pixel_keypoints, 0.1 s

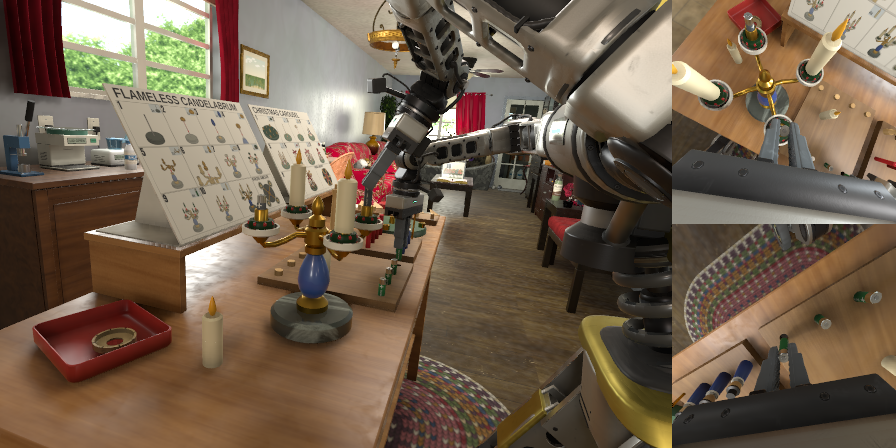R 158 46 965, -7 97 24, -59 15 -79, 13. L 59 -74 679, -55 80 22, 3 -24 97, 13. Base. Camera 340, 7 -97 -24

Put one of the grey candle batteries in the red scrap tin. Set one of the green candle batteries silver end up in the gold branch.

R569431481566504476562506486 L574314484532405475532406493 B500500500
